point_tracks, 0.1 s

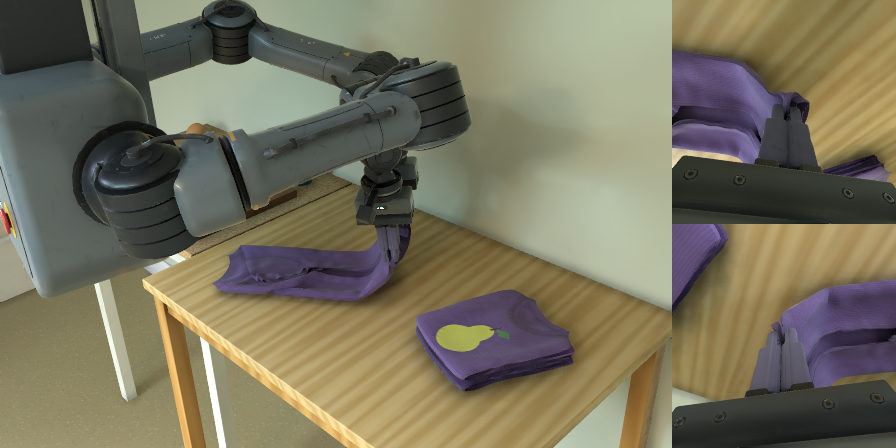R 97 51 1320, 14 85 51, -97 3 23, 5. L 116 -6 1424, 13 89 43, 97 -3 -23, 4. Base. Camera 777, -5 -88 -47
0: (382.1, 193.1, 1.259)
1: (396.7, 251.4, 1.317)
2: (382.6, 251.7, 1.323)
10: (389.2, 161.7, 1.372)
11: (401.6, 219.5, 1.421)
12: (388.9, 219.9, 1.426)
base: (0.000, 0.000, 0.000)

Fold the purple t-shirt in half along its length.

0: (374.6, 186.0, 1.256)
1: (390.2, 244.8, 1.314)
2: (376.3, 245.3, 1.319)
10: (382.2, 155.0, 1.369)
11: (395.6, 213.1, 1.417)
12: (383.2, 213.7, 1.423)
